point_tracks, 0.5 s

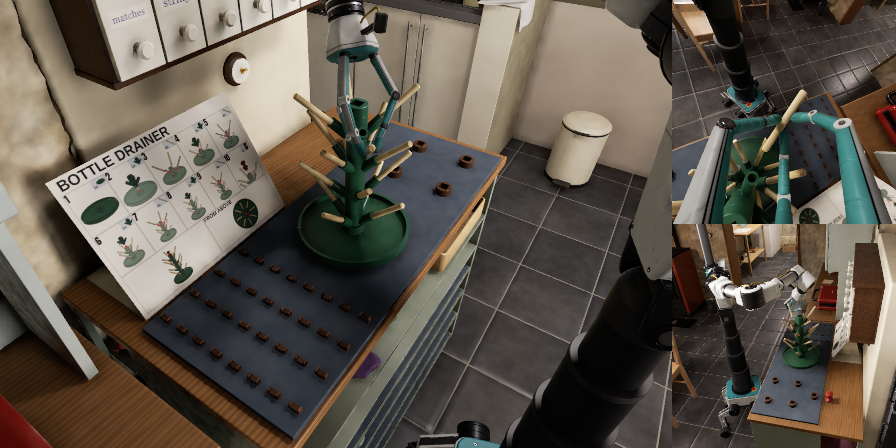R 52 -125 750, 17 98 10, -98 18 -1, 19, tips 0 -11 199, 15 10 200, -16 9 200. Camera 723, 0 -75 -66
0: (354.7, 72.0, 0.738)
1: (378.7, 144.3, 0.750)
2: (355.5, 148.4, 0.750)
3: (0.000, -0.011, 0.199)
4: (0.015, 0.010, 0.200)
5: (-0.016, 0.009, 0.200)

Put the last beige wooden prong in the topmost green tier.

0: (343.0, 49.4, 0.763)
1: (374.2, 114.8, 0.763)
2: (361.0, 119.1, 0.759)
3: (0.000, -0.003, 0.197)
4: (0.013, 0.006, 0.199)
5: (-0.015, 0.005, 0.200)
